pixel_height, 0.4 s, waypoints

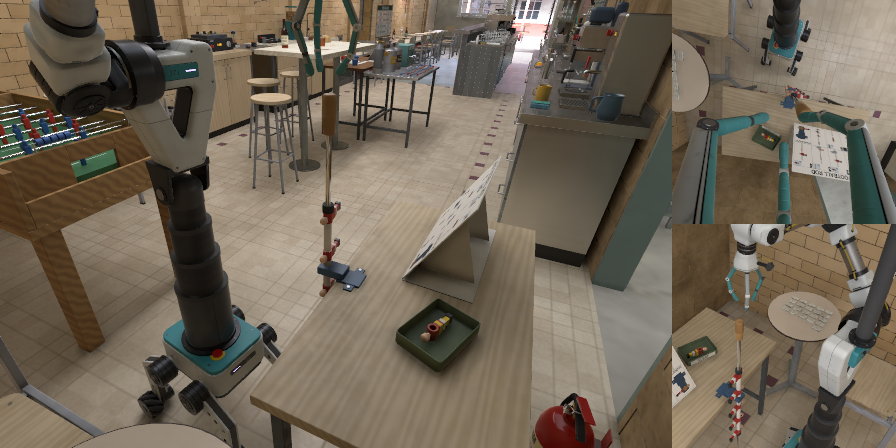R -23 113 819, 0 100 0, 72 0 70, 52, tips 0 -32 199, 28 16 199, -28 16 199. Base. Camera 661, 1 50 86, 100 -2 0

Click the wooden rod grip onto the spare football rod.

R311059572500500500501i499499500m500500500 B500500500
